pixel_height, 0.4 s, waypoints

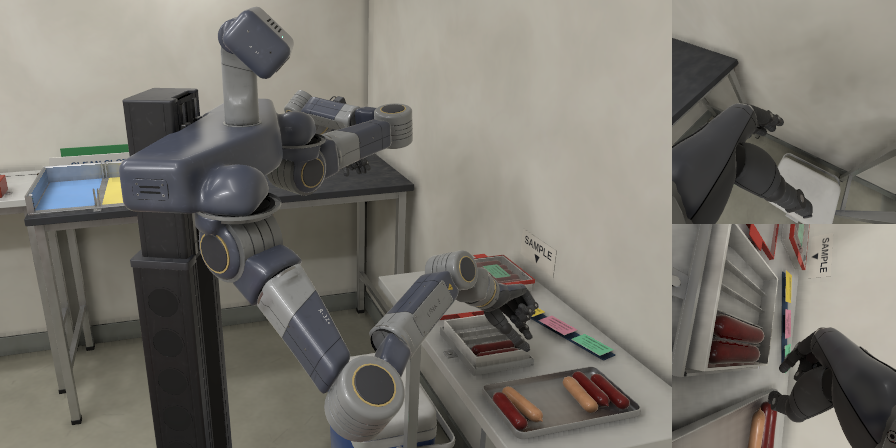R 347 625 1026, 60 76 -24, 37 0 93, 15, tips 15 26 124, 15 68 126, 7 43 74, -10 40 66, -21 39 59. L 53 493 1714, 40 84 -36, -50 -13 -85, 96, tips 15 12 123, 21 -106 124, 4 -106 125, -13 -107 122, -28 -104 102. Base. Camera 694, 0 36 93, 100 1 0

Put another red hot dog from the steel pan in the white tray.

R550345069496551497499t500500500i500500500m500500500r500500500l500500500 L355169201500500500500 B500500500
